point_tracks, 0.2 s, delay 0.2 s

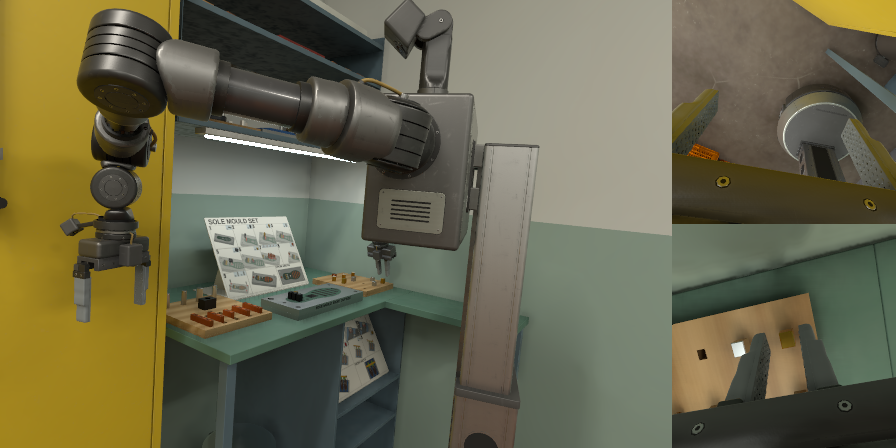R 198 200 1779, 12 92 36, 80 12 -58, 27. L -392 144 753, -8 99 9, 33 -6 94, 110. Base. Camera 409, 8 -99 -9
0: (380.1, 245.0, 1.736)
1: (377.7, 270.1, 1.793)
2: (387.5, 272.2, 1.765)
10: (115.0, 237.1, 0.743)
11: (140.8, 296.3, 0.815)
12: (79.9, 314.1, 0.692)
base: (0.000, 0.000, 0.000)

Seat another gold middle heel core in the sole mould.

0: (379.8, 250.5, 1.737)
1: (377.4, 275.4, 1.794)
2: (387.2, 277.5, 1.767)
